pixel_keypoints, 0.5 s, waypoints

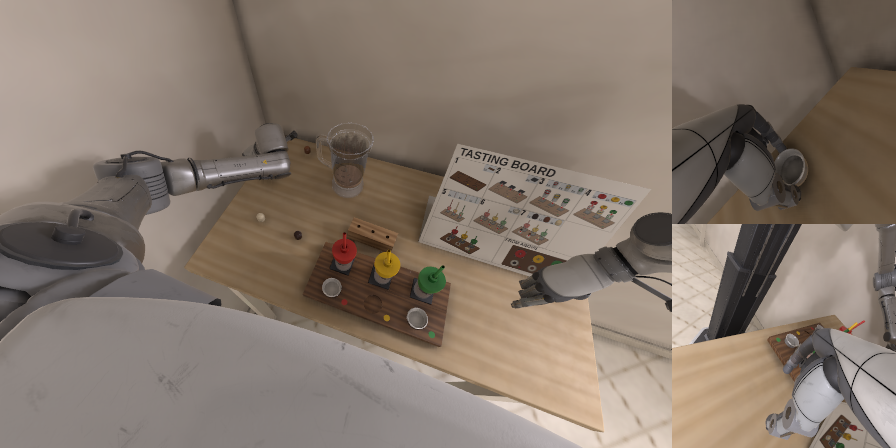R 439 172 589, 0 52 85, -99 14 -8, 40, tips 12 12 134, 16 90 136, 7 47 80, -11 44 71. L -253 -189 941, 0 52 85, 80 51 -32, 31, tips 13 -17 134, 16 -82 136, 7 -47 80, -11 -44 71. Base. Head 21 58. Camera 726, 0 -52 -85

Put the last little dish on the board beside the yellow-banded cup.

R736587502706611501684617502t500500500i500500500m500500499r500500500 L421367467433412473426405468t501486498i501513498m500500495r500500494 B500500500 E499499
